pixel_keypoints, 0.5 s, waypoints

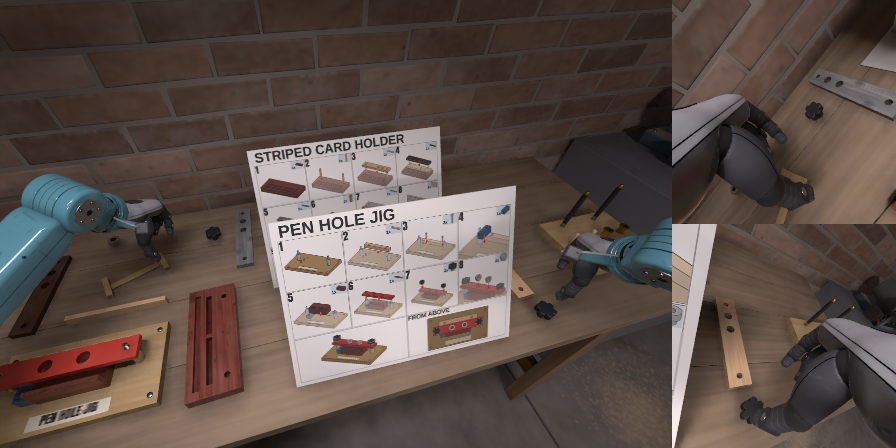R 416 99 551, -6 68 73, 48 -62 62, 40, tips 15 9 124, 15 84 125, 6 44 75. L -362 38 629, 0 72 70, 4 70 -72, 39, tips 15 -10 125, 15 -84 126, 6 -43 75. Base. Head 0 45. Camera 1441, 0 -71 -70

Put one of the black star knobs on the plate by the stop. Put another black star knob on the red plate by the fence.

R771531516730615505729575512t500500500i500499500m500500500 L350411643362489628372461626t500501500i500500500m500500500 B500500500
